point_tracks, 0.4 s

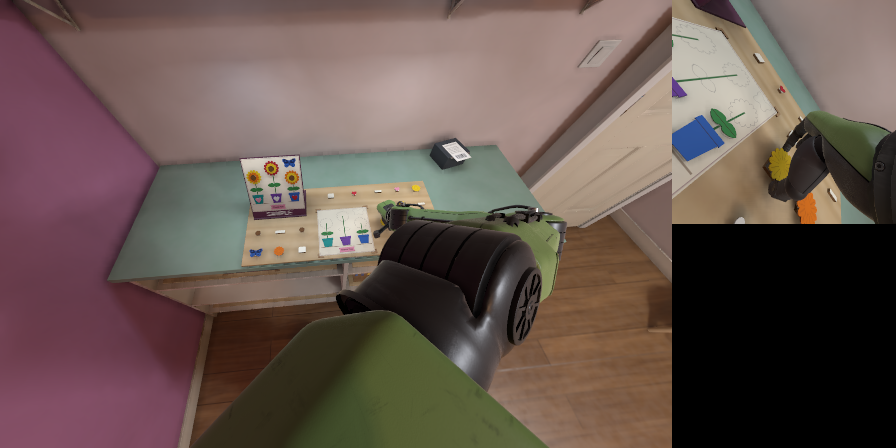R 195 -10 865, 26 43 87, -30 -81 49, 31, tips 15 15 124, 16 78 125, 6 44 63, -10 42 56. Base. Head -46 57. Camera 756, 0 -54 -84
0: (383.0, 204.9, 0.761)
1: (388.3, 225.8, 0.853)
2: (382.7, 215.1, 0.878)
3: (0.015, 0.015, 0.124)
4: (0.016, 0.078, 0.125)
5: (0.006, 0.044, 0.063)
6: (-0.010, 0.042, 0.056)
base: (0.000, 0.000, 0.000)
head: (-0.807, 1.003)

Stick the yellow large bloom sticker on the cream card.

0: (383.1, 202.7, 0.747)
1: (388.3, 221.9, 0.842)
2: (384.0, 214.2, 0.860)
3: (0.016, 0.028, 0.122)
4: (0.017, 0.065, 0.123)
5: (0.006, 0.045, 0.063)
6: (-0.010, 0.043, 0.056)
